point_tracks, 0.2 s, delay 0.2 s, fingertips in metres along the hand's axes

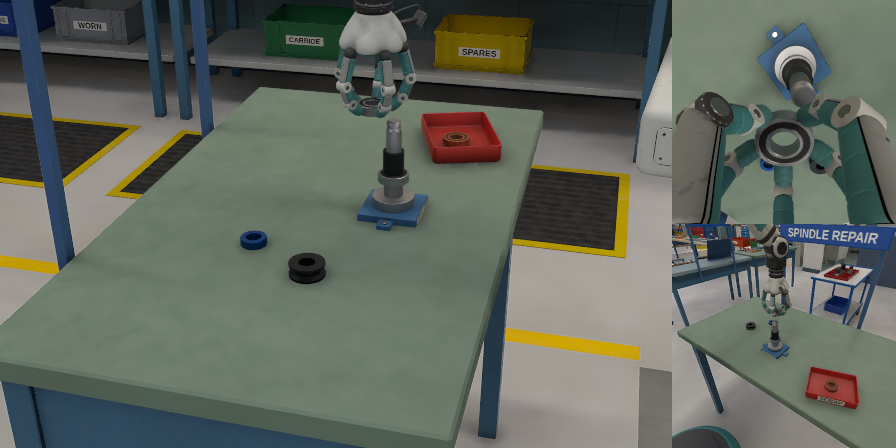R 59 -194 1515, 1 89 46, -26 45 -86, 44, tips 0 -30 145, 29 -9 146, 18 24 146, -18 24 146, -28 -10 145. Base. Camera 724, -2 -89 -46
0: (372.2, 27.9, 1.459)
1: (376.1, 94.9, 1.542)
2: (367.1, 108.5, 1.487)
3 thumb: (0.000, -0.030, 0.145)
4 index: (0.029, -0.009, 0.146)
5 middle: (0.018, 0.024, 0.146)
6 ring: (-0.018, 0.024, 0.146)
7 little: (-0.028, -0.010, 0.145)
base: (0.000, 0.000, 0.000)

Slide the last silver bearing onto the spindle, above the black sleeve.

0: (394.0, 32.2, 1.467)
1: (396.2, 100.1, 1.544)
2: (389.9, 110.8, 1.501)
3 thumb: (0.000, -0.003, 0.131)
4 index: (-0.008, 0.000, 0.122)
5 middle: (-0.004, -0.006, 0.122)
6 ring: (0.006, -0.005, 0.122)
7 little: (0.006, 0.002, 0.122)
